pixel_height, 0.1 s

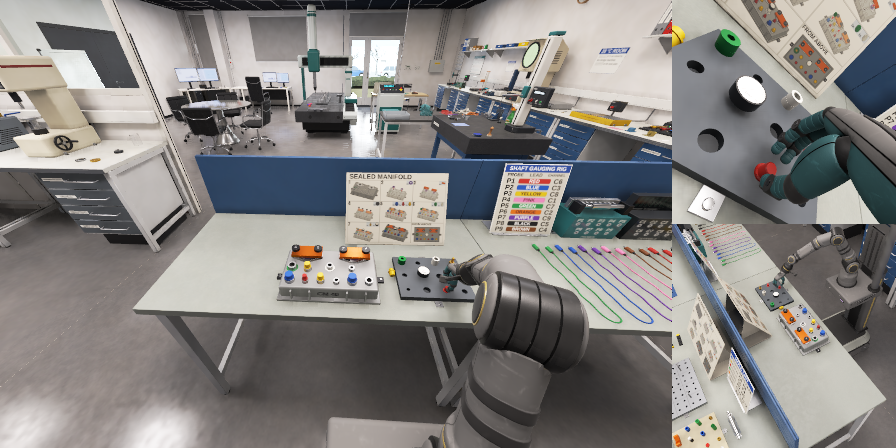R 367 593 474, 0 100 0, 22 0 98, 22, tips 13 23 104, 20 57 105, 5 57 105. Base. Camera 639, 0 59 81, 100 0 0

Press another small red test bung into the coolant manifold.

R446287033500500500494t500503500i500496500m500497500 B500500500
